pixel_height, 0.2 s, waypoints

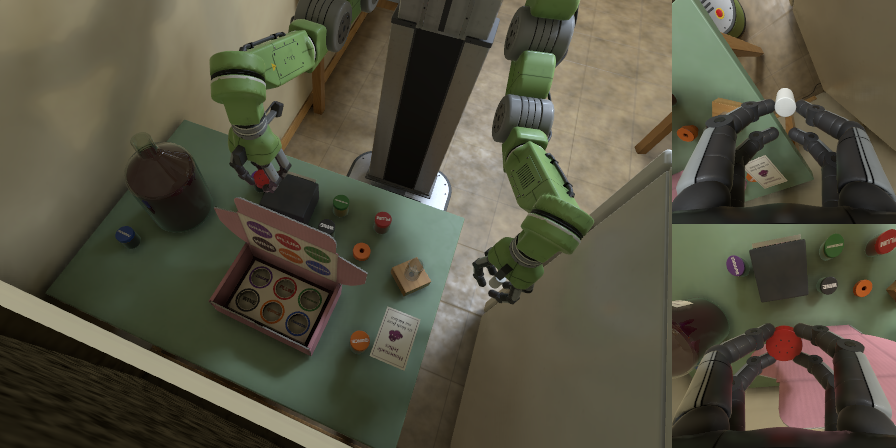R -138 670 468, 0 100 1, 89 0 -46, 19, tips 19 -17 146, 18 19 145, -18 17 145, -18 -17 145. L 337 764 277, 0 100 0, 61 0 -80, 20, tips 18 19 146, 18 -17 146, -18 -14 145, -18 14 145. Base. Camera 924, 1 88 47, 100 -2 0

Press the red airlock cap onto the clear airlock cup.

R262176254500500500485t498523489i504468484m504470485r504530485 L489280160500500500485t500497499i500504499m500500500r500500500 B500500500
